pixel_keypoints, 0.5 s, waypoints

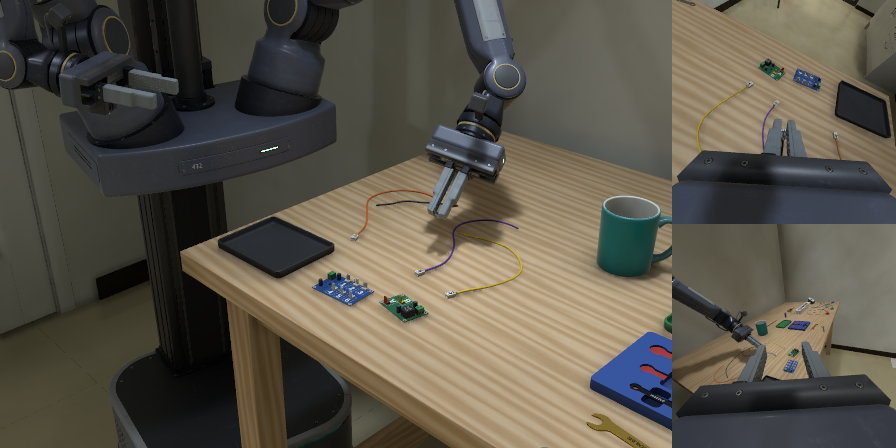R -244 -180 1111, 94 22 -25, -33 46 -82, 50. L 156 -24 1218, -45 86 -22, -86 -35 37, 7. Camera 602, -3 -89 -45

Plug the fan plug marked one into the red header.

R287324475376330482367338498 L626353488594449471607457481
